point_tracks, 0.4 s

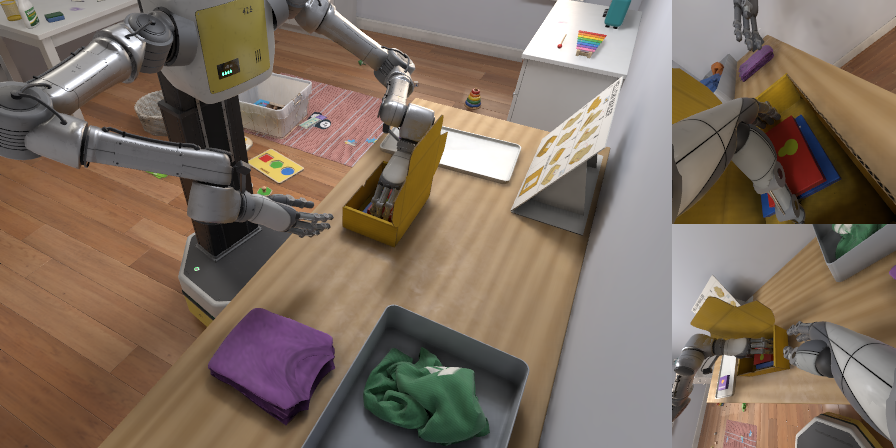R -87 -67 1077, 33 -43 84, 75 66 4, 39, tips 26 88 116, 34 139 119, 6 148 126, -22 140 120. L 144 -60 1297, 0 73 68, 51 -59 63, 104, tips 7 23 126, 25 -126 127, 7 -126 127, -12 -126 123. Base. Camera 1633, 0 -73 -68
0: (274.1, 215.7, 0.976)
1: (287.3, 185.5, 1.076)
2: (306.8, 202.5, 1.079)
3: (0.026, 0.088, 0.116)
4: (0.034, 0.139, 0.119)
5: (0.006, 0.148, 0.126)
6: (-0.022, 0.140, 0.120)
10: (390.6, 165.9, 1.216)
11: (396.6, 189.2, 1.337)
12: (377.0, 214.1, 1.258)
13: (0.007, 0.023, 0.126)
14: (0.025, -0.126, 0.127)
15: (0.007, -0.126, 0.127)
16: (-0.012, -0.126, 0.123)
base: (0.000, 0.000, 0.000)

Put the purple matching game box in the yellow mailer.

0: (274.1, 215.7, 0.976)
1: (287.4, 185.6, 1.076)
2: (306.7, 202.5, 1.078)
4: (0.034, 0.138, 0.120)
5: (0.006, 0.147, 0.126)
10: (391.8, 146.4, 1.184)
11: (397.7, 172.0, 1.305)
12: (377.7, 196.5, 1.227)
13: (0.008, 0.023, 0.126)
14: (0.024, -0.125, 0.127)
15: (0.007, -0.125, 0.128)
16: (-0.012, -0.125, 0.124)
